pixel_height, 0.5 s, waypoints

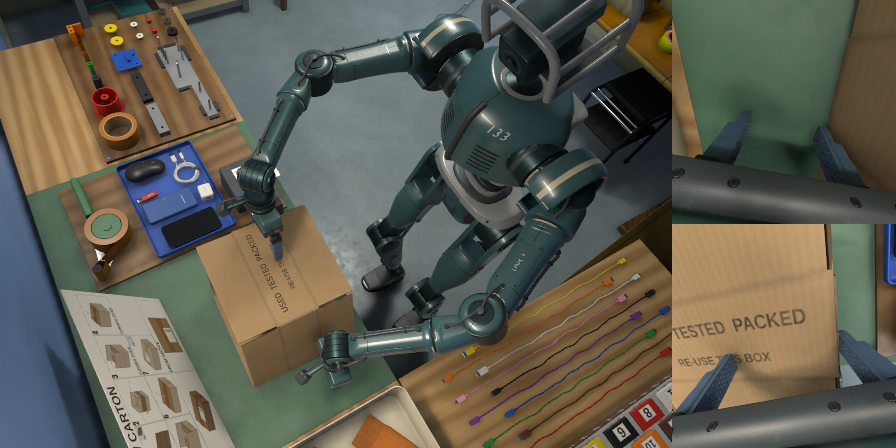R -51 1087 561, 10 98 -17, -49 19 85, 110. L 120 1254 288, 1 100 1, -33 0 94, 70. Base. Camera 1268, 9 87 49, 99 -11 0

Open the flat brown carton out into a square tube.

R272246194500500500500 L327358024522480510501 B500500500
